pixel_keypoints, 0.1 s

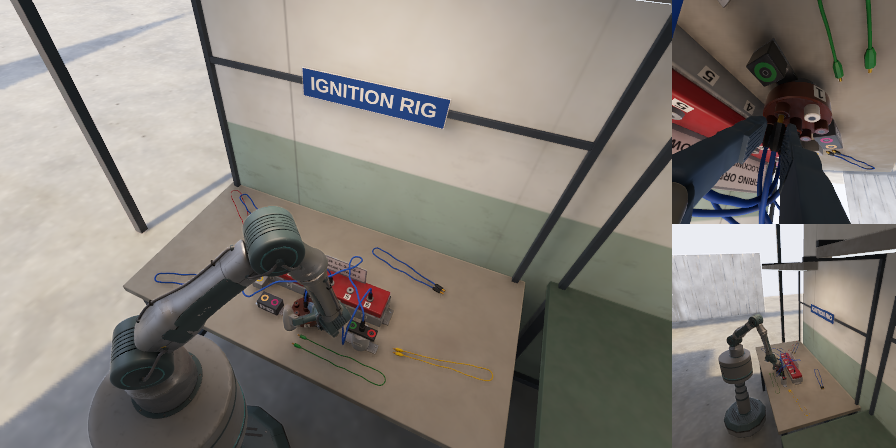R -77 279 1236, -28 11 95, -94 19 -30, 23. Base. Camera 1179, 2 -70 -71

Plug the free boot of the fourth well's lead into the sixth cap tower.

R485628500482619500470624500 B500500500
